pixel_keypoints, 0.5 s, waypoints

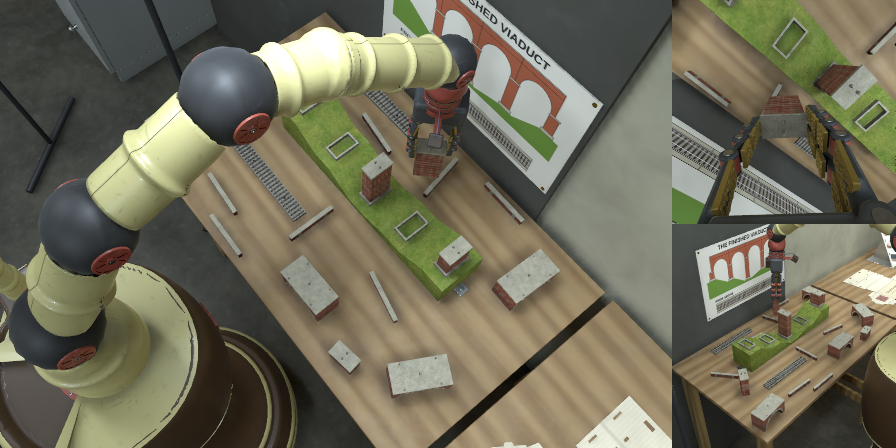R 186 -153 1261, 3 35 94, -99 -13 8, 57. Base. Camera 1298, -3 -38 -93

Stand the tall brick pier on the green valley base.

R594382469603418478569436467 B500500500
